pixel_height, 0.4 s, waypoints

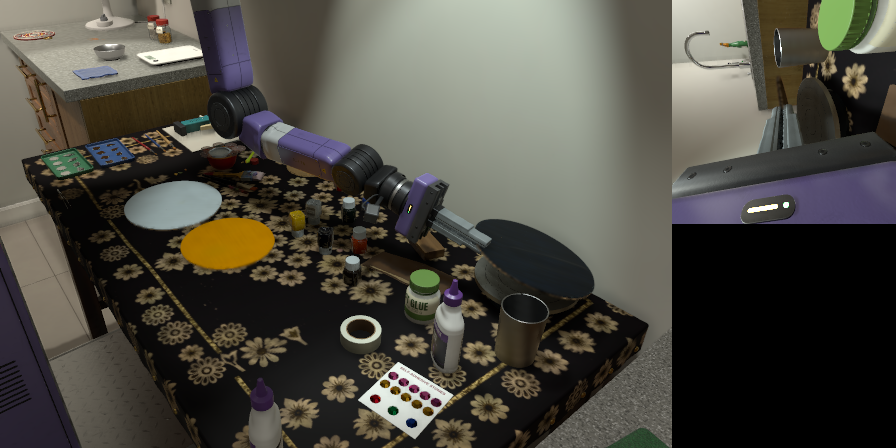R 241 507 757, 77 23 -60, -28 96 1, 3. Camera 618, 0 53 85, 100 0 0

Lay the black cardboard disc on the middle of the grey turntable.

R479250097500500500515
